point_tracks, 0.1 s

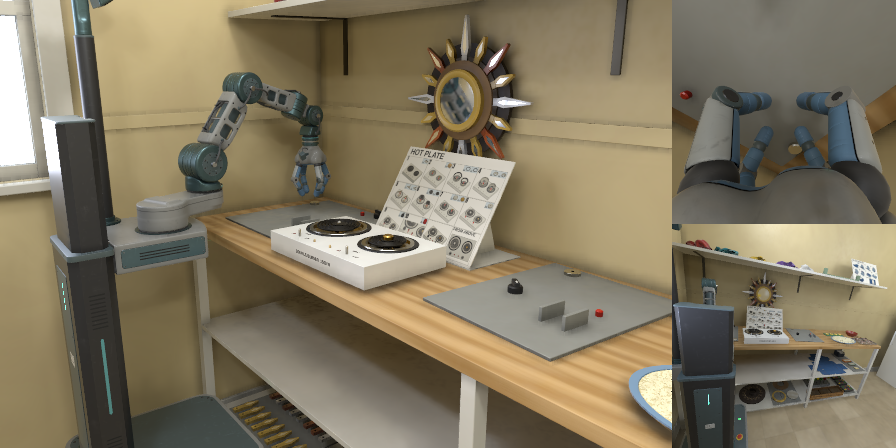R -87 -119 2127, 1 97 24, -52 -20 83, 52, tips 0 -35 158, 36 0 158, 0 35 158, -36 0 158. Base. Camera 505, -2 -97 -25
0: (309.6, 155.3, 2.098)
1: (315.4, 190.8, 2.097)
2: (305.6, 187.6, 2.157)
3: (0.000, -0.035, 0.158)
4: (0.036, 0.000, 0.158)
5: (0.000, 0.035, 0.158)
6: (-0.036, 0.000, 0.158)
base: (0.000, 0.000, 0.000)

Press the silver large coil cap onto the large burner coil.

0: (311.5, 154.1, 2.161)
1: (318.4, 188.4, 2.165)
2: (306.5, 185.6, 2.219)
4: (0.035, 0.000, 0.158)
6: (-0.035, 0.000, 0.158)
